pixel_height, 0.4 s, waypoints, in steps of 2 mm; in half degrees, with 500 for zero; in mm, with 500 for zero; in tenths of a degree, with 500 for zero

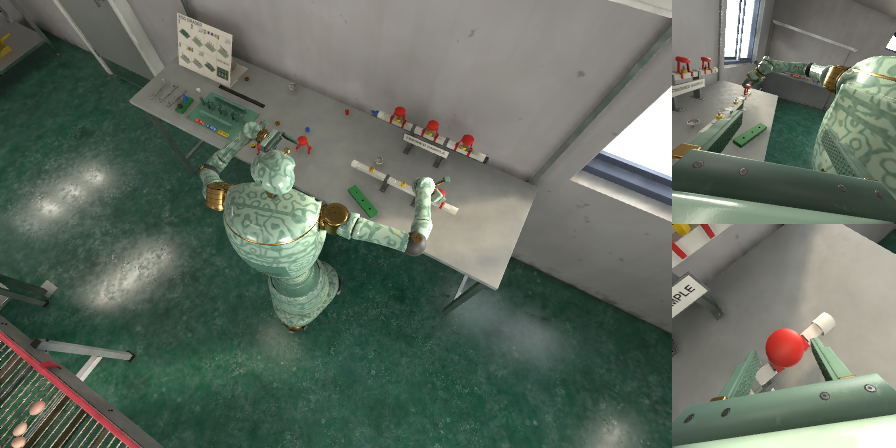R 447 1428 824, 53 80 30, 50 -1 -87, 72. L -246 1277 967, 86 7 -51, -50 -5 -86, 110. Base. Camera 2437, -2 91 42, 100 2 0

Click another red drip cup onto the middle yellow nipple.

R434191520500500500500 L288150580 B500500500
